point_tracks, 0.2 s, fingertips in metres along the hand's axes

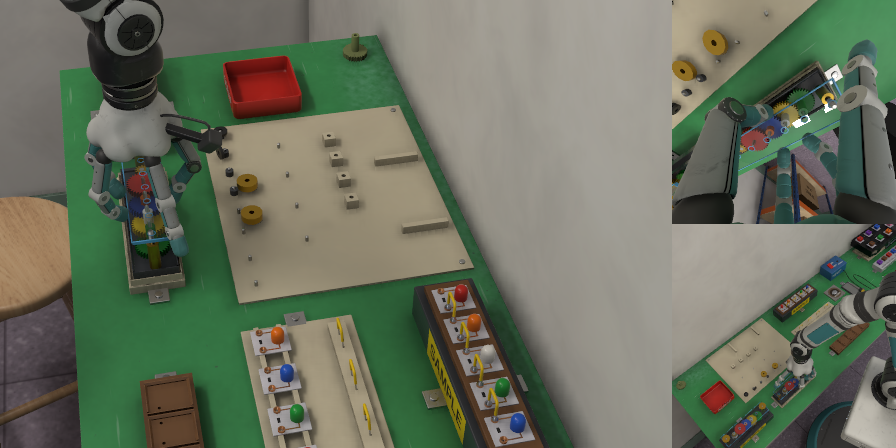R -231 -33 1286, -3 73 68, -97 13 -19, 50, tips 0 -34 147, 102 -33 138, 19 26 147, -20 27 146, -101 -33 138. Base. Camera 904, 1 -75 -66
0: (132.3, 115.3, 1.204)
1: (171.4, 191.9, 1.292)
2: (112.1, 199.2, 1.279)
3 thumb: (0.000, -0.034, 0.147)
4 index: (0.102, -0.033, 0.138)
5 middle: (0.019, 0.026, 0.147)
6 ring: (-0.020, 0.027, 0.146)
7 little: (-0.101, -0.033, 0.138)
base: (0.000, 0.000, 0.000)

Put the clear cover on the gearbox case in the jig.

0: (132.6, 118.8, 1.207)
1: (165.3, 195.7, 1.294)
2: (118.7, 201.4, 1.284)
3 thumb: (0.000, -0.029, 0.145)
4 index: (0.107, -0.035, 0.134)
5 middle: (0.017, 0.023, 0.145)
6 ring: (-0.019, 0.024, 0.146)
